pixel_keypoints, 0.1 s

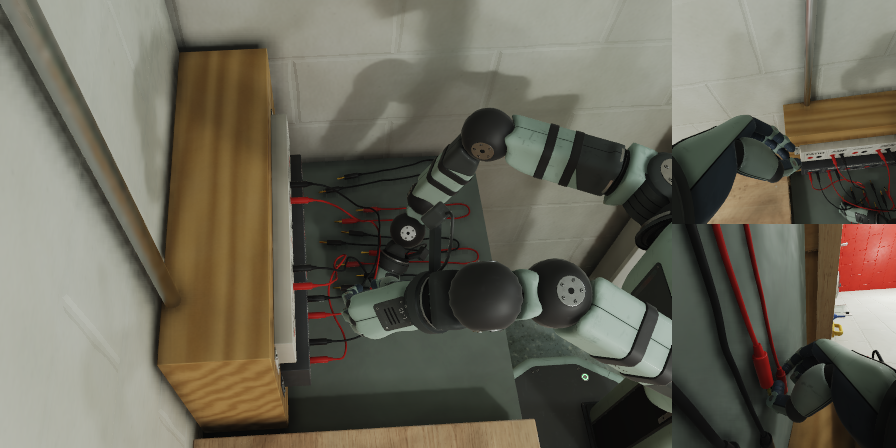R 63 183 1467, -56 50 67, 8 83 -55, 4, tips 14 27 90, 15 49 91, 5 37 62, -8 34 55. L 39 79 850, -8 -13 99, 90 -44 1, 9, tips 13 -29 105, 18 -50 105, 3 -50 105, -10 -51 102. Base. Camera 1363, -1 -50 -87

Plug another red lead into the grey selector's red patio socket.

R564591503528623502529634504t502509496i502492495m500500497r500500497 L545633500542586500518605500t500500500i500499500m500500500r500499500 B500500500
